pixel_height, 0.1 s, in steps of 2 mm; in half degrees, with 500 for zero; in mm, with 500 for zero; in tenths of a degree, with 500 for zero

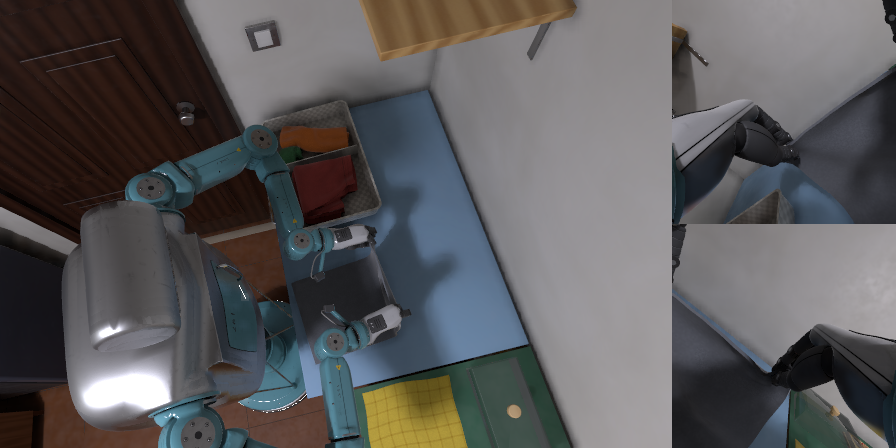R 84 1063 175, 43 86 26, 83 -49 27, 0, tips 12 38 125, 21 50 125, 4 50 126. L 17 1064 371, 47 87 16, -83 49 -28, 0, tips 18 -38 125, 22 -52 126, 4 -46 123. Base. Camera 2044, -7 93 37, 100 7 0

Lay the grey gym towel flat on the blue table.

R403310483501500497500t506531487i498482491m501490495 L374241482501500497500t501469486i497521490m500504498 B500500500
